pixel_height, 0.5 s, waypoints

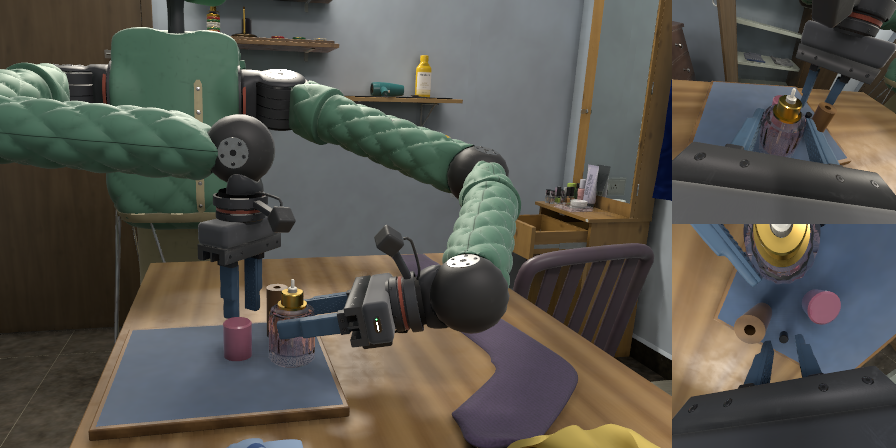R -120 272 693, 0 100 0, -53 0 -85, 31. L -44 259 621, -96 23 15, 15 0 99, 55. Base. Camera 324, 0 22 98, 100 -2 0

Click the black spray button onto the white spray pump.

R241310044500500500500 L294318064500500500490
